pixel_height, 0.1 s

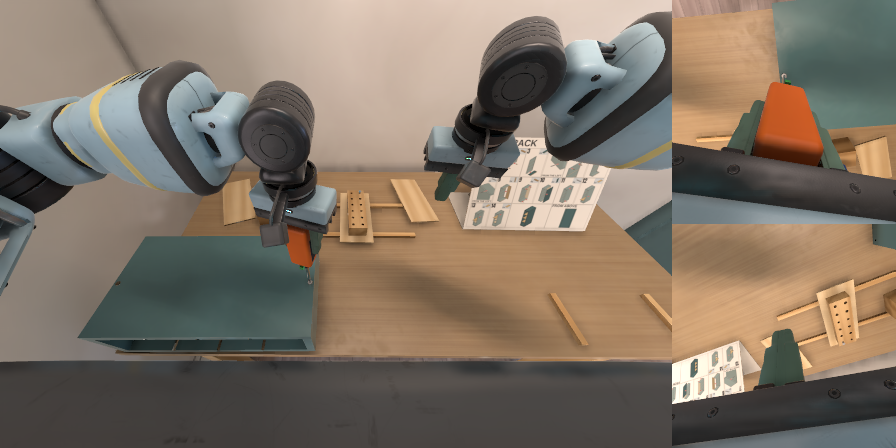R 196 281 311, 3 99 17, -99 0 17, 0. L -59 323 229, 0 100 1, -95 0 31, 42. Base. Head 0 50. Camera 618, 0 77 64, 100 0 0

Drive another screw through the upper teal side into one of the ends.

R441192337 L302243289500504500490 B500500500
